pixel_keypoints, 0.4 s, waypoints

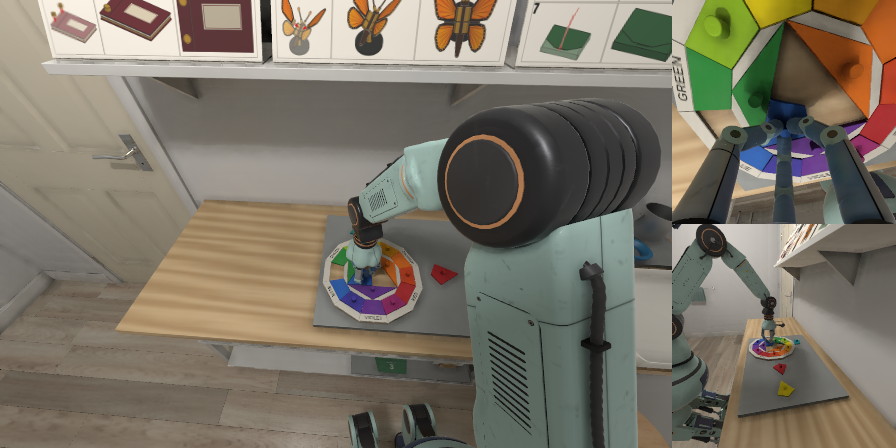R 76 147 703, 2 71 71, 63 54 -55, 7, tips 0 -10 146, 11 6 146, -10 6 146. Base. Camera 660, 0 -69 -72

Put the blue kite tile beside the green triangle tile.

R527534501520567504529579497t500496501i503502500m497502500
